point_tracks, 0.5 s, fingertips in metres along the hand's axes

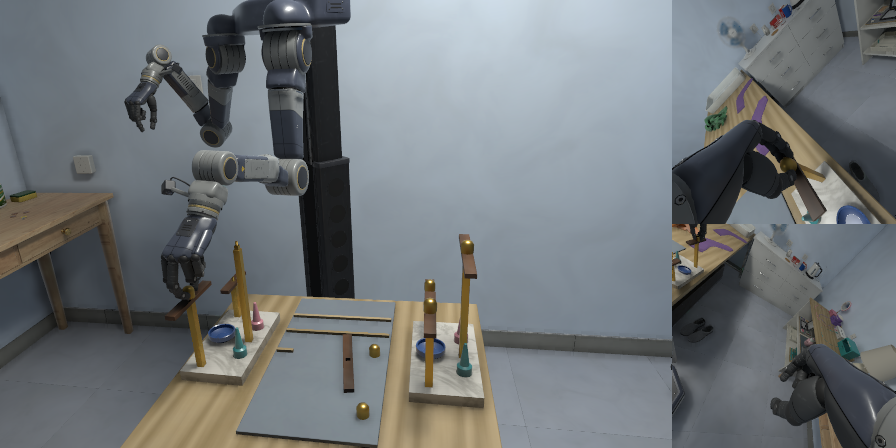R -608 -314 1549, 5 94 35, -46 33 -83, 15, tips 15 26 124, 15 68 125, 6 43 74, -10 41 66, -21 39 59. L -280 122 910, 6 94 35, 40 -34 85, 15, tips 15 -32 124, 24 -61 126, 6 -63 125, -10 -40 58, -21 -40 53. Base. Camera 605, -5 -94 -34
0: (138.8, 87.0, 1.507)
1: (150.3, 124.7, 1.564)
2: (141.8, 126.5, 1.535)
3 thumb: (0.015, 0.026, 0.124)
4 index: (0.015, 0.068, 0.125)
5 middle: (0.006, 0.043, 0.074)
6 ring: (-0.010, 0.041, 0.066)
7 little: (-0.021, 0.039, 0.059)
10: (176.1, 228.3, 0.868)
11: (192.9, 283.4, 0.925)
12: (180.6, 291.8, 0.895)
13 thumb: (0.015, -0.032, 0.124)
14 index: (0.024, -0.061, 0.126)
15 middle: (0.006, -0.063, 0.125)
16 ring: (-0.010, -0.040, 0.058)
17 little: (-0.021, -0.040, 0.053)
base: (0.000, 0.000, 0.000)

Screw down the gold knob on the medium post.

0: (138.9, 86.9, 1.507)
1: (150.4, 124.6, 1.563)
2: (141.9, 126.4, 1.535)
5 middle: (0.006, 0.043, 0.075)
6 ring: (-0.010, 0.041, 0.065)
7 little: (-0.022, 0.039, 0.059)
10: (176.6, 228.4, 0.867)
11: (193.0, 287.1, 0.909)
12: (182.1, 288.3, 0.908)
13 thumb: (0.016, -0.046, 0.120)
14 index: (0.023, -0.054, 0.124)
15 middle: (0.006, -0.056, 0.122)
16 ring: (-0.010, -0.042, 0.056)
17 little: (-0.021, -0.040, 0.051)
